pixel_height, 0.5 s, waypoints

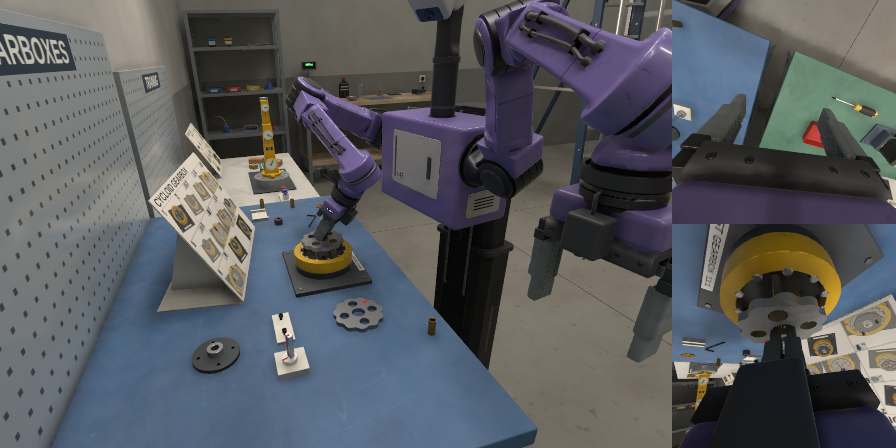R -51 413 867, -46 85 26, -49 0 -87, 8. L 245 244 310, 0 100 0, 43 0 -90, 94. Base. Camera 514, -1 41 91, 100 3 0

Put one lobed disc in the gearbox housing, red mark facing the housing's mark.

R321242074500498500512 L586312269 B500500500
